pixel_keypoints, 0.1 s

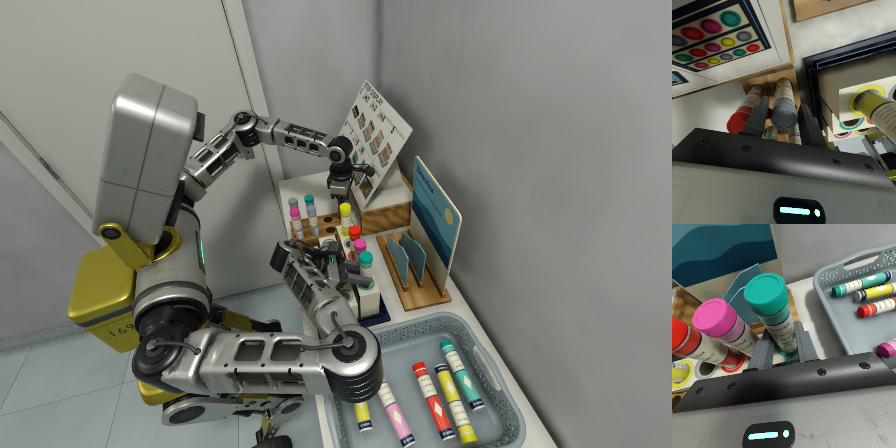R 72 127 747, 87 25 42, 14 69 -71, 28. L 27 -58 979, 8 71 70, -26 69 -67, 40. Base. Camera 791, -8 -71 -70

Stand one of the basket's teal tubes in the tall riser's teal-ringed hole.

R485563507527573494528582520 L505429504505483503509465503
